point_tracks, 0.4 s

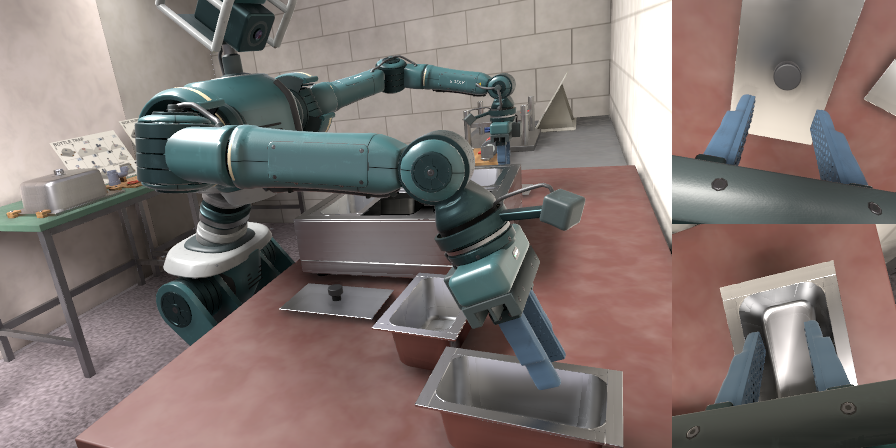R 196 128 470, 50 86 5, -47 32 -83, 34. L 454 -158 1361, 13 94 30, 45 -33 83, 48. Base. Camera 383, -14 -95 -29
0: (483.4, 248.9, 0.464)
1: (549.3, 345.0, 0.493)
2: (542.2, 376.6, 0.448)
10: (501.8, 119.7, 1.325)
11: (505.4, 161.6, 1.389)
12: (501.2, 167.5, 1.332)
base: (0.000, 0.000, 0.000)

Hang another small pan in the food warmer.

0: (484.1, 271.0, 0.471)
1: (549.1, 364.5, 0.499)
2: (542.1, 397.6, 0.454)
10: (501.7, 119.4, 1.325)
11: (505.4, 161.4, 1.389)
12: (501.1, 167.2, 1.332)
